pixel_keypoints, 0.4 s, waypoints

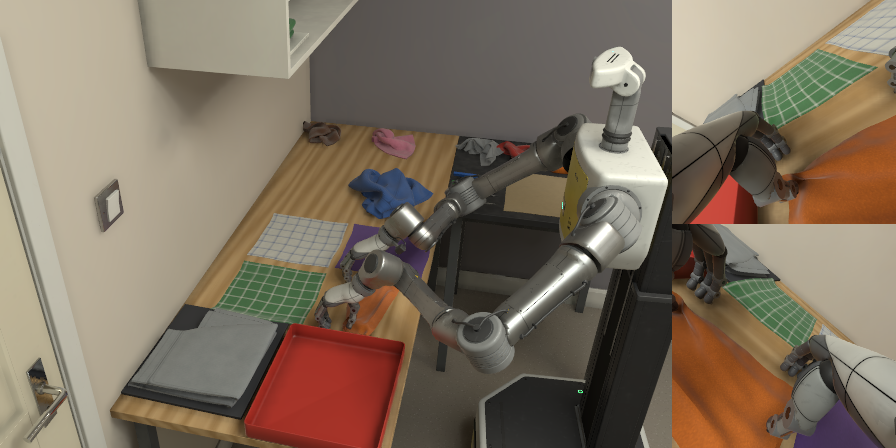R 81 160 1979, 0 85 52, -99 -8 13, 69, tips 12 9 134, 25 95 135, 6 95 135, -12 96 131. L 7 262 1814, -1 85 53, 99 9 -12, 39, tips 14 -23 134, 24 -78 135, 6 -78 135, -12 -79 131. Base. Camera 1195, 0 -85 -53

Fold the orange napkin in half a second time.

R528523496540577496514574495t501508500i500491500m500491500r500491500 L502586496511642497493638496t501495500i500505500m500505500r500505500 B500500500
